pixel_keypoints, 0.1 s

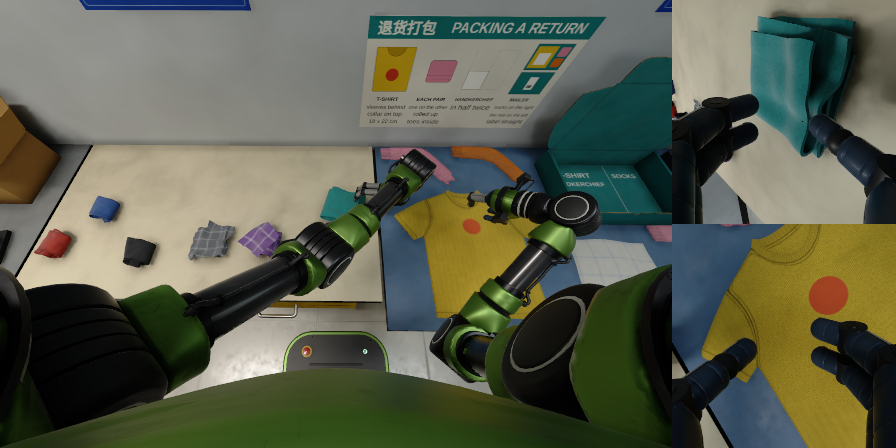R 406 -42 746, 1 5 100, 86 50 -3, 39, tips 0 -28 145, 12 28 147, -12 27 146. L 89 -76 873, -72 13 68, 64 51 57, 36, tips 0 27 146, 12 -26 146, -12 -26 146. Base. Head 0 62. Camera 1615, 0 -47 -88

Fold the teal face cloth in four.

R670468500635469500651483500t500500500i500500500m500500500 L560445472535467478525456488t500500500i500500500m500500500 B500500500 E501500
